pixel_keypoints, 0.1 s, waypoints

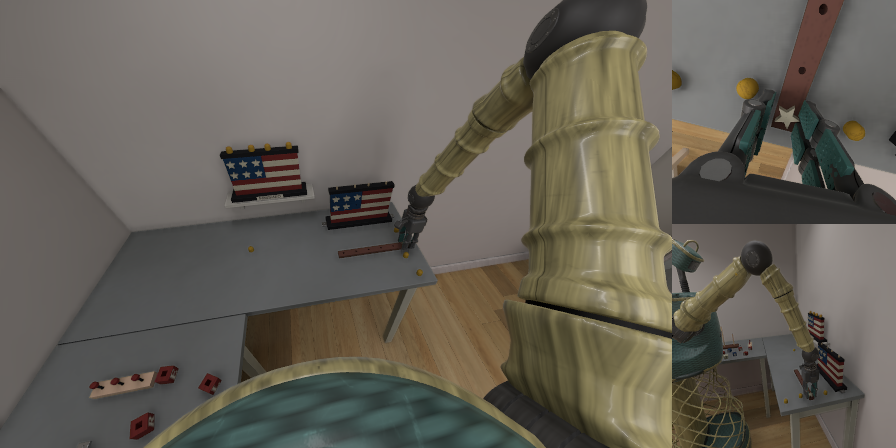R 291 72 926, 0 73 69, -18 -68 72, 31. Base. Head -12 44. Camera 727, 0 -72 -69

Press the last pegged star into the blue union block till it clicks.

R576493500572532501567518501 B499500500 E502499
